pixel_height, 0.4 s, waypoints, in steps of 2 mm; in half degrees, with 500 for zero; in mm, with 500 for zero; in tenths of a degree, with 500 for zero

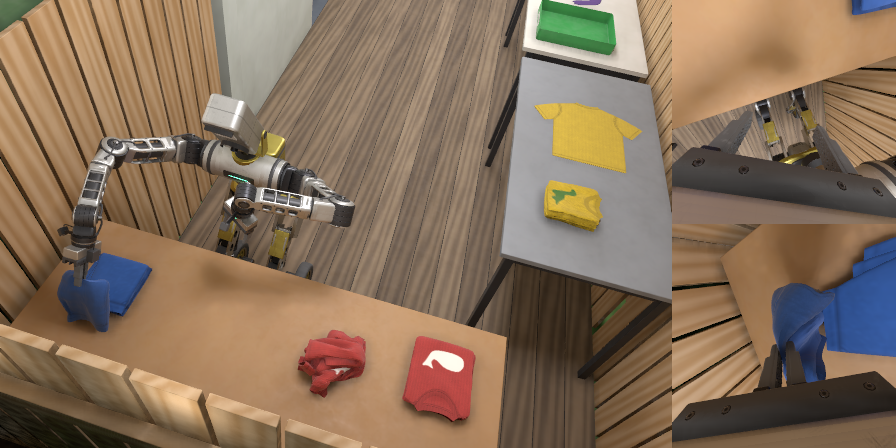R -666 1363 834, -16 82 -54, 24 57 79, 7. L -224 1342 1042, -21 97 15, -69 -26 68, 85. Base. Camera 2322, 6 78 63, 100 -7 0

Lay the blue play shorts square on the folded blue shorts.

R111263434483500505501 L236228490 B500500500
